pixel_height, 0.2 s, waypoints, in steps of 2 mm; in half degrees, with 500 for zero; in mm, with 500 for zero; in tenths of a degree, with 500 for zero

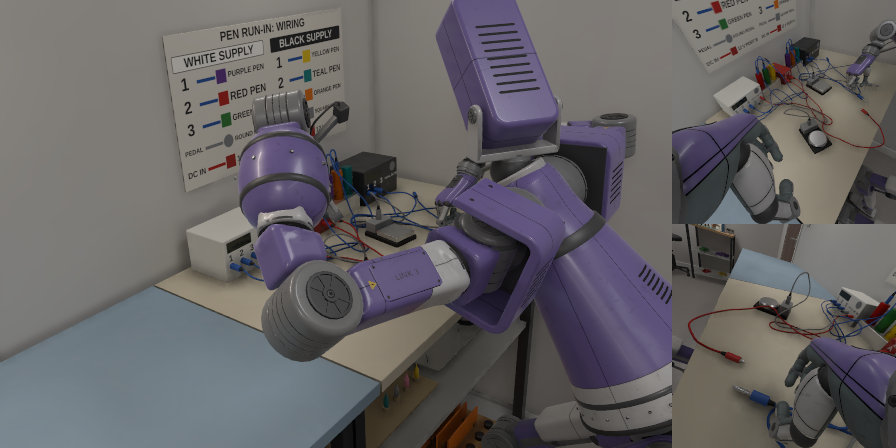R 261 624 1355, 11 96 -25, -91 0 -42, 11, tips 17 28 106, 17 66 108, 7 43 74, -10 40 66. L -25 404 943, 43 90 -8, 34 -25 -91, 15, tips 17 -26 107, 17 -68 108, 6 -44 74, -10 -40 66. Base. Camera 1456, -2 40 92, 100 5 0

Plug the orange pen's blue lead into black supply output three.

R463242407500498500501t499500500i500501500m500500500r500500500 L332221526500500500499t500500500i500500500m500500500r500500500 B500500500
